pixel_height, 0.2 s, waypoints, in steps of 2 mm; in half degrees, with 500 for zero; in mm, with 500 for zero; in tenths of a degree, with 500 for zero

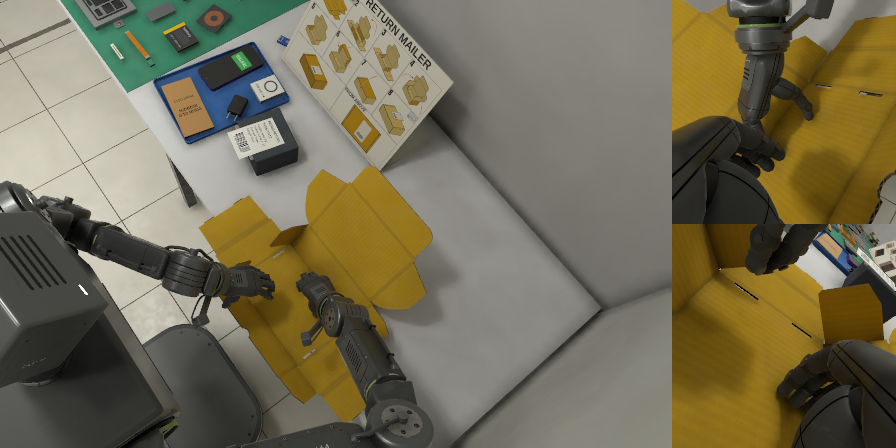R 63 1170 274, -4 100 -2, -46 0 89, 51, tips 12 8 104, 18 72 105, 3 71 104, -10 73 102, -23 75 92. L -67 1098 256, 1 100 -9, -97 -1 -25, 81, tips 13 7 104, 18 -86 105, 3 -86 106, -11 -87 102, -24 -85 87. Base. Camera 1934, 10 93 36, 99 -11 0

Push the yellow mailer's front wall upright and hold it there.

R307301379499500500501t500500500i500500500m500501501r500500500l500500500 L245302415504497500500t499501500i500500501m500500500r500500500l500499500 B500500500
